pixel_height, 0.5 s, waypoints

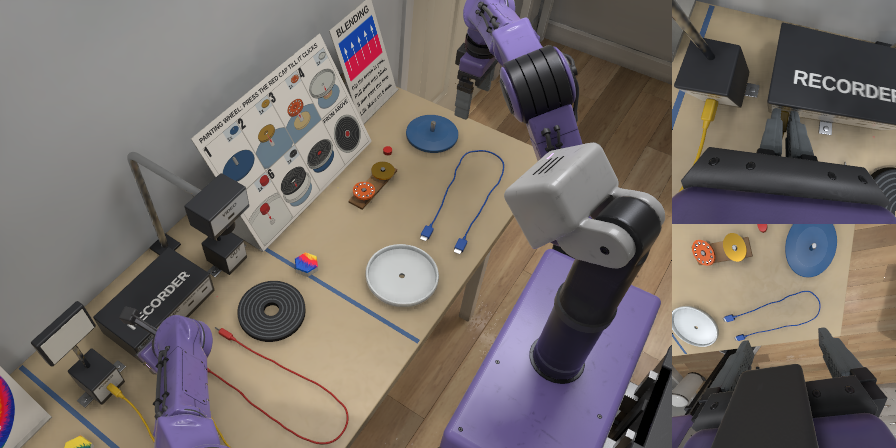R 266 922 1060, 0 100 0, 55 0 84, 94. L -378 1120 589, -50 79 37, 59 0 81, 12. Base. Camera 1172, -2 78 62, 100 2 0

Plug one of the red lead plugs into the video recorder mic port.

R472097250 L152347052500500500516 B500500500
